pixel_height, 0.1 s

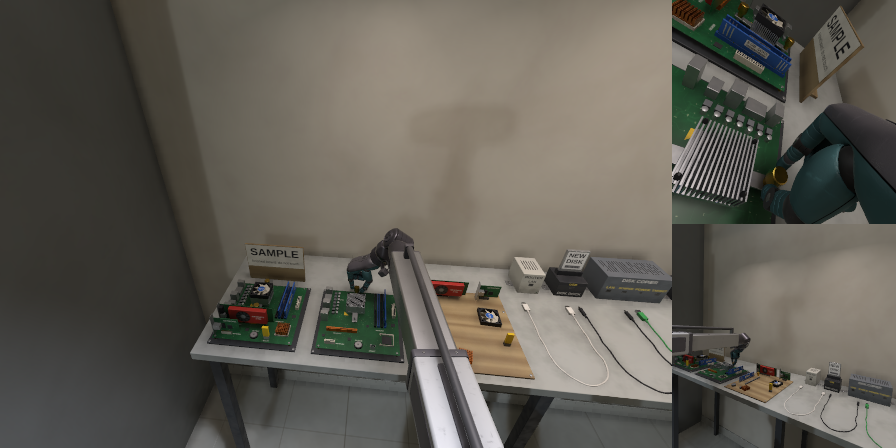R 72 737 808, -1 100 0, -92 -1 40, 3, tips 18 32 122, 16 65 123, 6 35 81, -8 30 74, -17 31 64. Base. Camera 782, 0 52 85, 100 0 0

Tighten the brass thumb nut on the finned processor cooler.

R356286045500500500499t489501500i509499500m500500499r500500500l500500500 B500500500
